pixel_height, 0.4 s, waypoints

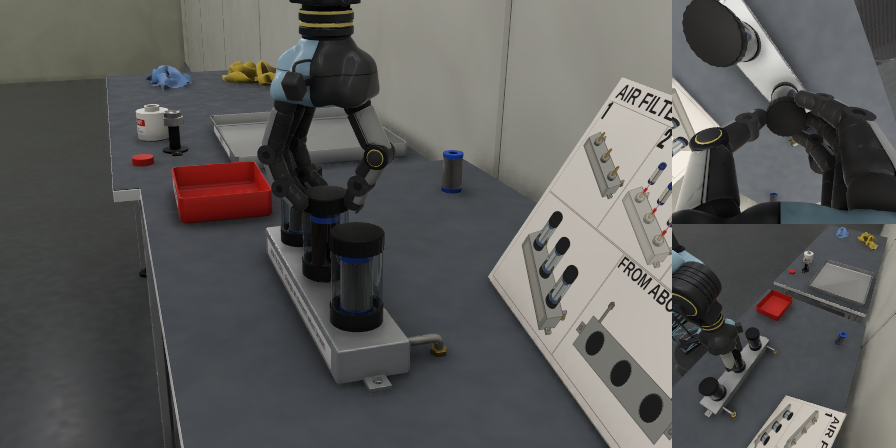R -11 275 829, 0 100 0, -92 0 40, 49, tips 0 -34 175, 30 22 176, 0 38 179, -30 24 177. Camera 425, 0 36 93, 100 0 0

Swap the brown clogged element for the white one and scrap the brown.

R327187151500415499485t500524492i500495498m500479496r500493498
